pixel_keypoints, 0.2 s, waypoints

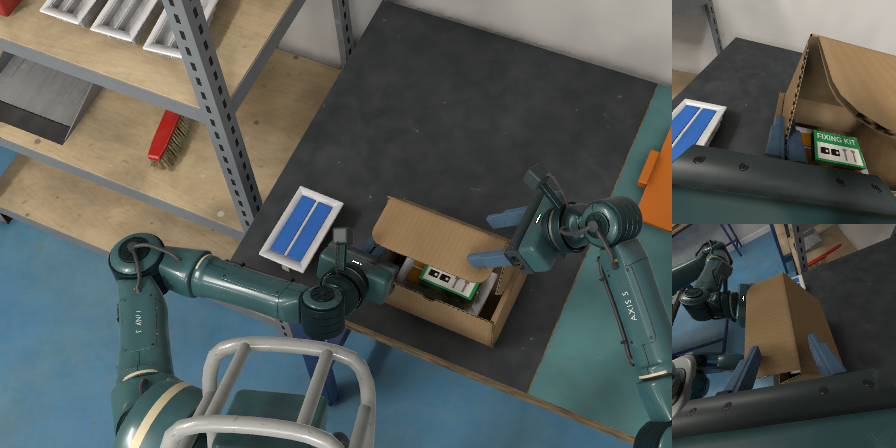R 216 23 1555, -67 13 73, 45 -72 53, 66. L 75 25 1694, 45 -48 75, 88 37 -29, 2. Base. Camera 1599, -10 -49 -86

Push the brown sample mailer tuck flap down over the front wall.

R717516517641562517661502515 L514581500552525501542519500 B500500500
